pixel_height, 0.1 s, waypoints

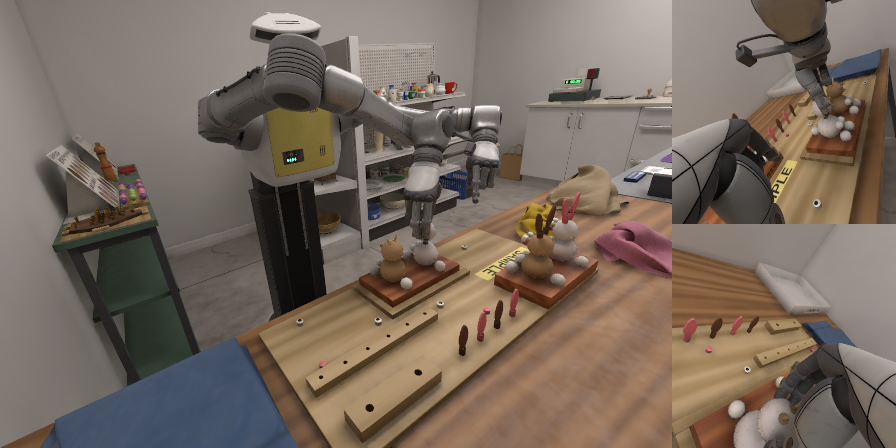R 175 311 655, -1 100 1, -48 0 -88, 39, tips 14 21 134, 25 77 136, 7 76 135, -12 47 61. L 337 296 811, -21 97 -15, 17 19 97, 72, tips 9 10 133, 16 -110 135, 6 -47 82, -11 -43 71. Base. Camera 441, -4 39 92, 100 9 0

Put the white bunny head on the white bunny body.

R424228130500500500486t500510498i500496499m500495499r500500500 L470194144500500500494t500496500i500503500m501500498r500500500 B500500500
